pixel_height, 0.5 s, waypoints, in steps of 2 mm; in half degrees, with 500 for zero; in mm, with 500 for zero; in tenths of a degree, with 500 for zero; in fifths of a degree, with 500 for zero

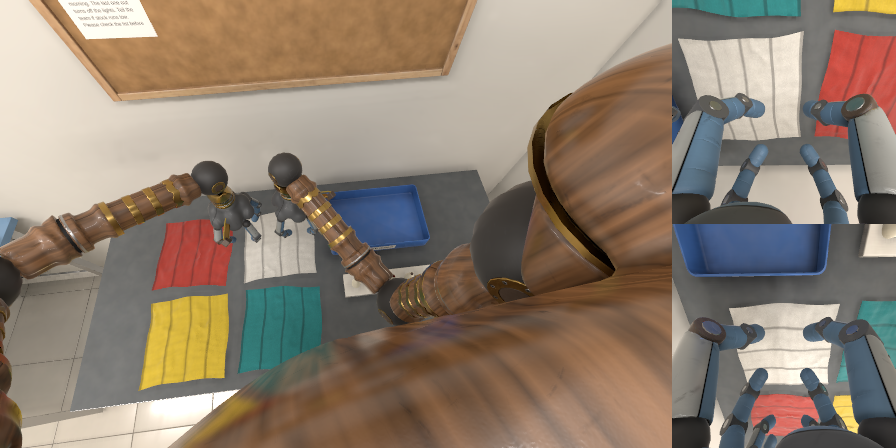R -121 864 427, 0 100 0, -63 0 -78, 75, tips 0 -47 179, 47 0 179, 0 47 179, -47 0 179. L -299 863 400, 0 100 0, -63 0 -78, 74, tips 0 47 179, 47 0 179, 0 -47 179, -47 0 179. Base. Head -28 64. Camera 1852, 0 90 43, 100 0 0

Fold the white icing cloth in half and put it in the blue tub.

R301233439500500500501t500500500i500500500m500500500r500500500 L252240439500501500500t500500500i500500500m500500500r500500500
